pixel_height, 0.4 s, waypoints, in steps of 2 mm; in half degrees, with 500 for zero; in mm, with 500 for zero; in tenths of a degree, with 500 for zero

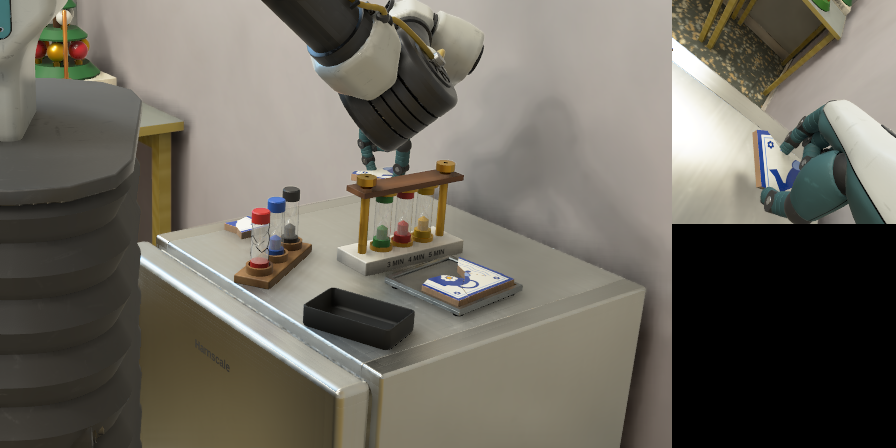R 92 448 1452, 4 100 5, -64 -1 77, 23, tips 15 20 124, 15 72 125, 6 44 67, -10 40 60, -21 39 54. Base. Camera 1251, 2 34 94, 100 -5 0

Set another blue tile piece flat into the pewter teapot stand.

R378144422507556500485t500512498i501488498m500500496r500502497l500501498 B500500500
